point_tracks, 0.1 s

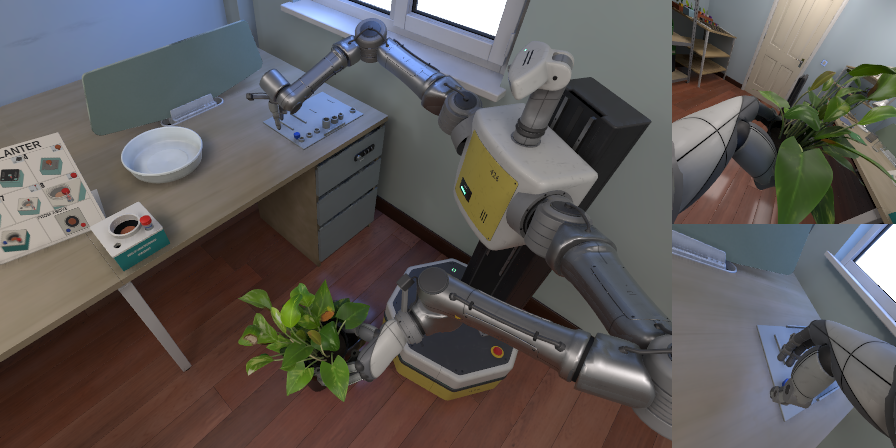R -215 -385 1423, -1 66 75, -4 -75 66, 42, tips 14 21 134, 26 80 136, 7 79 135, -11 44 71. L -18 238 723, -87 9 49, 28 -72 63, 71, tips 12 -8 134, 25 -100 137, 8 -92 135, -11 -47 60. Base. Camera 1681, 1 -66 -75
0: (273.9, 90.6, 1.333)
1: (277.1, 124.9, 1.403)
2: (278.1, 115.4, 1.444)
3: (0.014, 0.021, 0.134)
4: (0.026, 0.080, 0.136)
5: (0.007, 0.079, 0.135)
6: (-0.011, 0.044, 0.071)
10: (384.3, 353.1, 0.664)
11: (332.4, 326.8, 0.752)
12: (318.1, 371.5, 0.694)
13: (0.012, -0.008, 0.134)
14: (0.025, -0.100, 0.137)
15: (0.008, -0.092, 0.135)
16: (-0.011, -0.047, 0.060)
base: (0.000, 0.000, 0.000)

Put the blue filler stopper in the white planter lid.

0: (274.0, 90.5, 1.332)
1: (277.2, 124.8, 1.402)
2: (278.2, 115.3, 1.443)
4: (0.026, 0.080, 0.135)
5: (0.007, 0.079, 0.136)
10: (384.9, 353.3, 0.664)
11: (331.7, 330.4, 0.746)
12: (319.8, 367.6, 0.698)
13: (0.006, -0.024, 0.133)
15: (0.008, -0.078, 0.133)
base: (0.002, 0.019, -0.061)
